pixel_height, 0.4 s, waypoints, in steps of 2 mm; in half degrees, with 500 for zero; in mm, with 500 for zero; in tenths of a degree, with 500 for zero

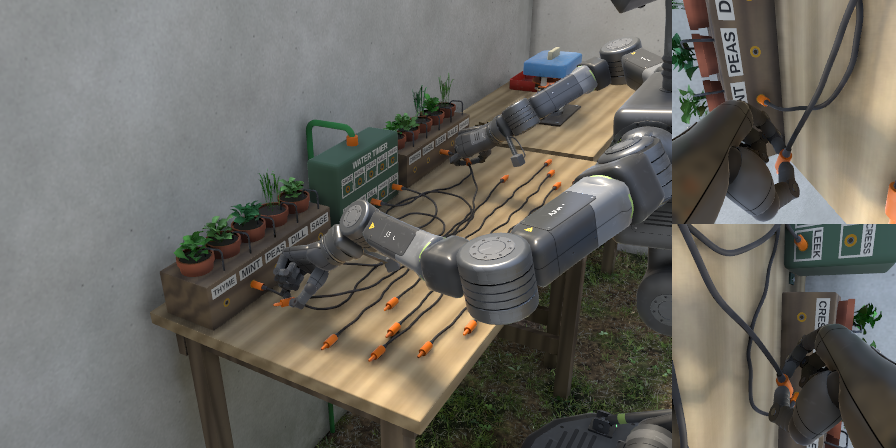R 309 670 1677, 1 74 68, -100 3 -3, 3, tips 18 34 106, 19 58 108, 7 45 63, -10 43 56, -22 42 52. L -130 669 1034, -59 70 -41, 45 -13 -88, 3, tips 18 -34 106, 19 -58 108, 7 -45 63, -10 -43 57, -22 -42 51. Base. Camera 1524, -3 44 90, 100 6 0

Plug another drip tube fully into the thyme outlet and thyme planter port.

R449164433499469498497t501505498i501495497m500499499r500500500l500500500 L272296434486533497497t501495498i501507496m500501500r500500499l501501501 B500500500
